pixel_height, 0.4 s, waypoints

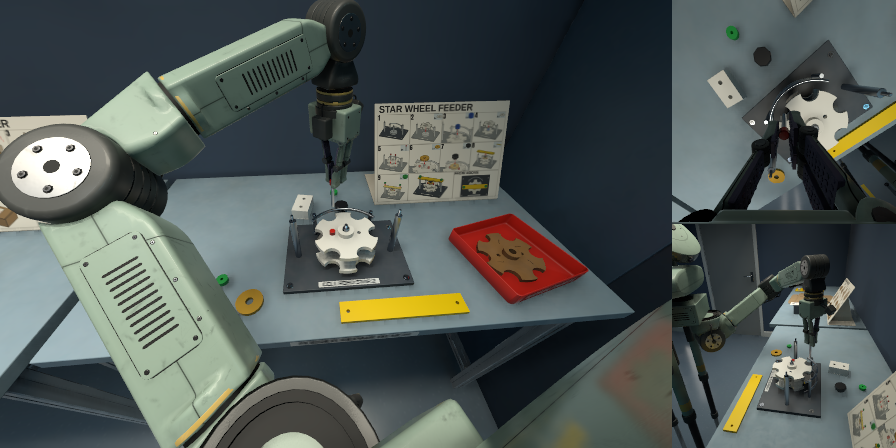R -4 266 438, -1 100 1, 80 2 -60, 13. Base. Head -25 43. Camera 462, 0 69 73, 100 0 0

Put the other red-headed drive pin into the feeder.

R363193191499534499487
